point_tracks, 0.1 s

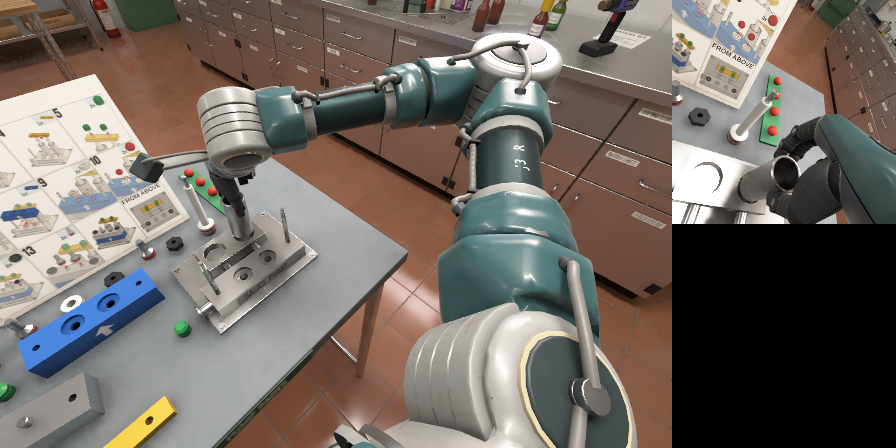R -181 -37 544, -1 66 75, -51 -65 57, 31, tips 13 24 124, 24 70 125, 6 70 125, -10 43 56, -22 41 51. Base. Head -47 49. Camera 1347, 0 -66 -75
0: (213.7, 143.9, 0.454)
1: (237.8, 210.9, 0.530)
2: (228.4, 193.4, 0.559)
3: (0.013, 0.024, 0.124)
4: (0.024, 0.070, 0.125)
5: (0.006, 0.070, 0.125)
6: (-0.010, 0.043, 0.056)
7: (-0.022, 0.041, 0.051)
base: (0.000, 0.000, 0.000)
head: (-0.815, 0.847)

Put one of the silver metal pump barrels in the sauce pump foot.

0: (214.0, 146.2, 0.455)
1: (236.5, 210.0, 0.535)
2: (230.0, 197.5, 0.555)
3: (0.017, 0.060, 0.110)
4: (0.021, 0.050, 0.119)
5: (0.006, 0.052, 0.118)
6: (-0.010, 0.042, 0.056)
7: (-0.021, 0.041, 0.051)
